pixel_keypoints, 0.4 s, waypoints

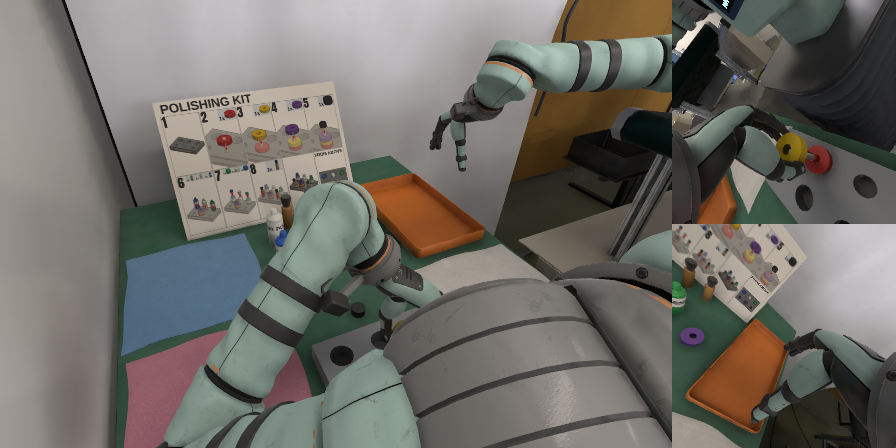R 215 -133 744, 0 82 58, -30 -55 78, 81, tips 13 -10 103, 18 89 104, 3 90 105. L 97 145 506, 0 81 58, -100 -2 4, 39, tips 12 -13 104, 18 -64 105, 3 -65 106. Base. Camera 532, 0 -82 -58

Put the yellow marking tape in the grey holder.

R621302500624413500597381500 L584581512556680509591681510t501488498i500509499m500504499
